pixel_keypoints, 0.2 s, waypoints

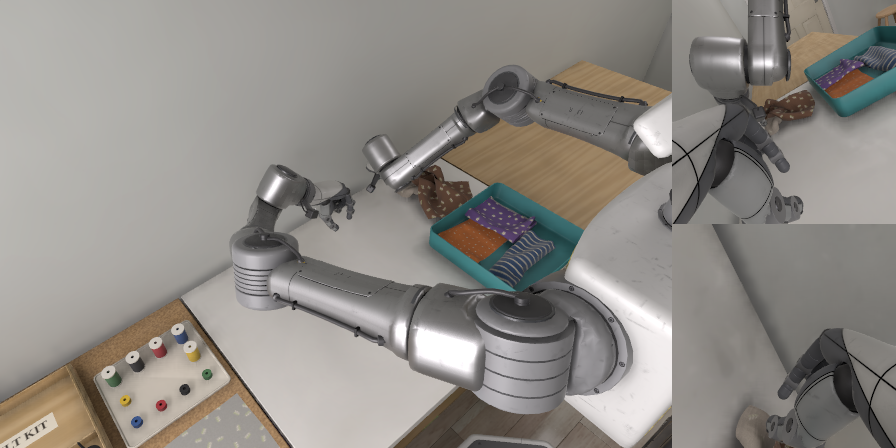R 169 -127 1442, 62 38 68, -56 -40 73, 10, tips 16 32 134, 16 69 135, 7 47 80, -11 44 71. L 16 -9 1233, 24 66 71, -70 62 -34, 17, tips 15 -27 134, 17 -74 136, 7 -47 80, -11 -44 71. Base. Camera 1783, -5 -71 -70

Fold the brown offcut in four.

R536406505563437504553432508t499498501i500502500m500500500r500500501 L493442500t500500500i500500500m500500500r500500500 B500500500
